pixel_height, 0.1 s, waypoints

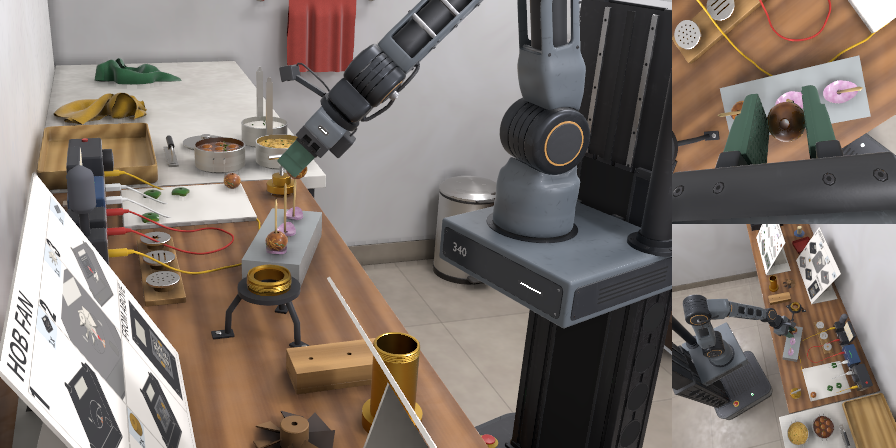R -54 402 1229, -64 76 12, 20 1 98, 31. Base. Camera 576, 1 38 92, 100 -3 0

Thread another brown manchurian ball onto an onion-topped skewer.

R283162166500500500498 B500500500
